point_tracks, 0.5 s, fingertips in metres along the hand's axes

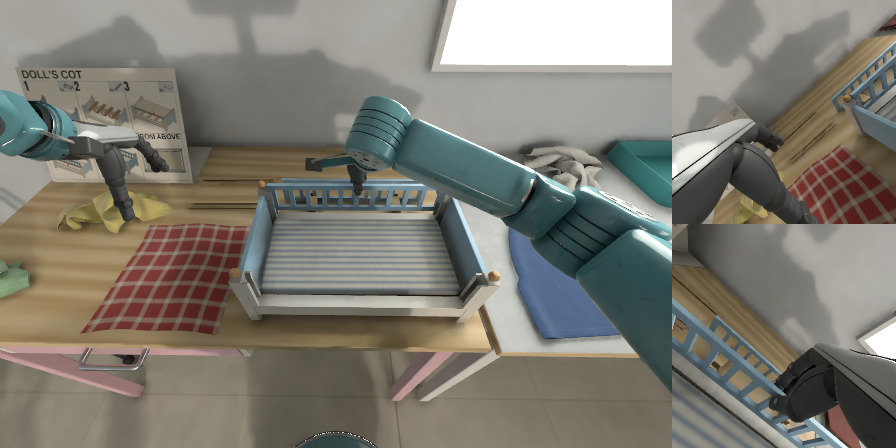R 45 -78 550, 2 60 80, 5 -80 60, 2, tips 16 37 124, 22 53 126, 5 55 125. L -320 -61 444, 0 65 76, 1 76 -65, 96, tips 15 12 123, 21 -106 124, 4 -107 126. Base. Head 0 49. Camera 1297, 0 -66 -75
0: (360.2, 135.2, 0.455)
1: (356.9, 189.1, 0.544)
2: (356.9, 181.6, 0.557)
3 thumb: (0.016, 0.037, 0.124)
4 index: (0.022, 0.053, 0.126)
5 middle: (0.005, 0.055, 0.125)
10: (94.6, 118.3, 0.354)
11: (126.7, 211.8, 0.406)
12: (158.7, 165.3, 0.482)
13 thumb: (0.015, 0.012, 0.123)
14 index: (0.021, -0.106, 0.124)
15 middle: (0.004, -0.107, 0.126)
base: (0.000, 0.000, 0.000)
head: (-0.001, 0.849)

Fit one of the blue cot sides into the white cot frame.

0: (360.1, 137.6, 0.458)
1: (356.8, 190.5, 0.548)
2: (356.8, 183.6, 0.560)
3 thumb: (0.020, 0.064, 0.112)
4 index: (0.019, 0.032, 0.115)
5 middle: (0.005, 0.045, 0.120)
13 thumb: (0.015, 0.013, 0.124)
15 middle: (0.004, -0.106, 0.126)
